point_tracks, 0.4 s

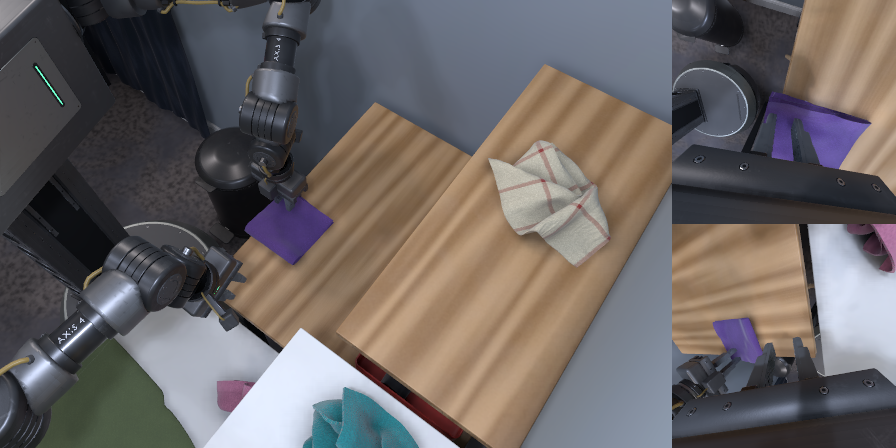R -187 113 1003, 25 17 95, -56 83 -1, 26. L -112 -50 1191, 3 47 88, 80 52 -30, 22. Base. Camera 1842, -3 -47 -88
0: (201.0, 280.0, 0.889)
1: (239.7, 274.5, 1.003)
2: (225.5, 295.5, 1.003)
10: (276.6, 169.5, 1.085)
11: (290.9, 205.1, 1.184)
12: (276.0, 195.1, 1.197)
base: (0.000, 0.000, 0.000)

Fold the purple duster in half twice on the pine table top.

0: (201.3, 280.0, 0.889)
1: (239.9, 274.5, 1.004)
2: (225.8, 295.5, 1.003)
10: (273.7, 165.7, 1.077)
11: (288.5, 202.0, 1.176)
12: (273.4, 192.0, 1.189)
